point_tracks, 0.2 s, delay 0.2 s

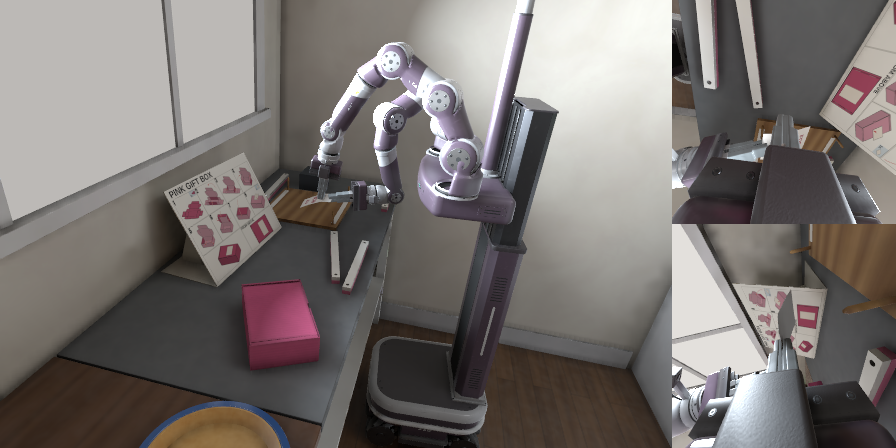R -14 -92 1535, -99 8 -10, 3 90 43, 0. L -48 -97 1432, -18 84 50, -97 -25 6, 0. Base. Camera 1529, 7 -90 -44
0: (364.5, 194.4, 1.547)
1: (330.8, 194.2, 1.531)
2: (331.0, 199.5, 1.540)
10: (326.6, 160.0, 1.372)
11: (317.3, 192.8, 1.432)
12: (323.2, 194.2, 1.431)
base: (0.000, 0.000, 0.000)

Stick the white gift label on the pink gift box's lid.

0: (364.4, 194.5, 1.546)
1: (330.7, 194.4, 1.530)
2: (330.9, 199.7, 1.539)
10: (326.4, 160.2, 1.370)
11: (317.2, 193.0, 1.431)
12: (323.1, 194.5, 1.430)
base: (0.027, 0.110, 0.134)
